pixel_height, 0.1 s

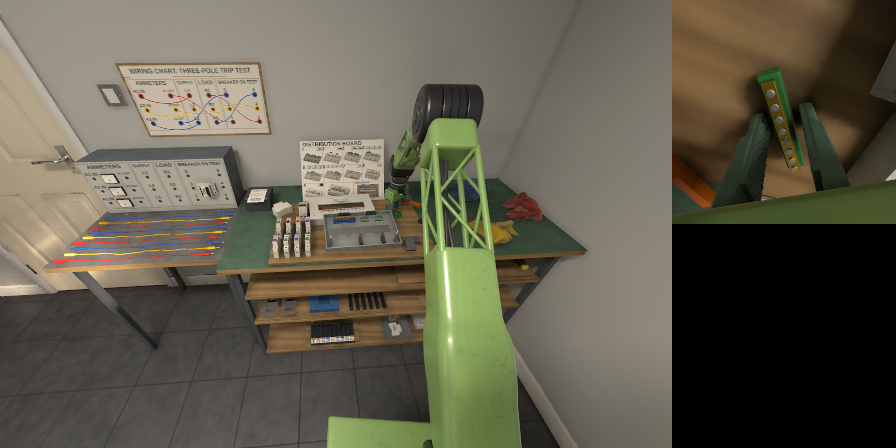R 272 680 943, 0 100 0, -77 0 -64, 30. Base. Head 3 38. Camera 694, 0 62 78, 100 0 0

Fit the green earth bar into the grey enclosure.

R392212015500500500470
